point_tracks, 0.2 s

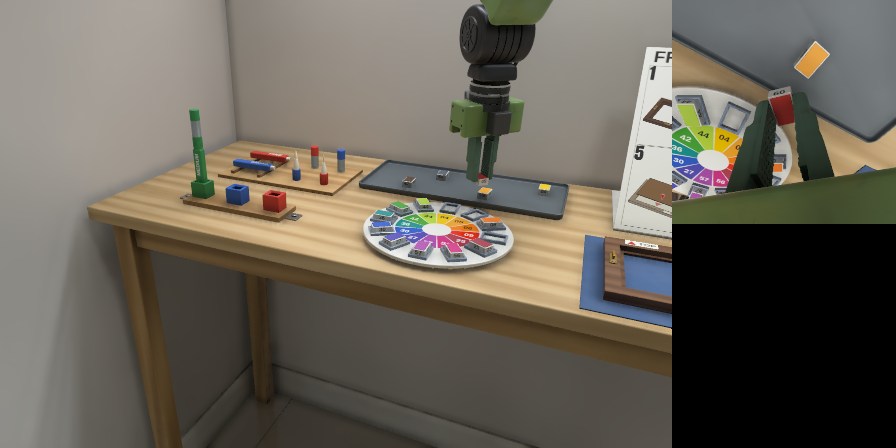R 248 -75 922, 0 91 42, 94 -15 31, 18. Base. Camera 361, 0 -91 -41
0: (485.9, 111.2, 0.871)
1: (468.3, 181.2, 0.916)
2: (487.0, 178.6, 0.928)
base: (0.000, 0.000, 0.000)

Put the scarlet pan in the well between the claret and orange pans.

0: (489.9, 116.8, 0.835)
1: (474.5, 189.9, 0.878)
2: (488.7, 186.4, 0.892)
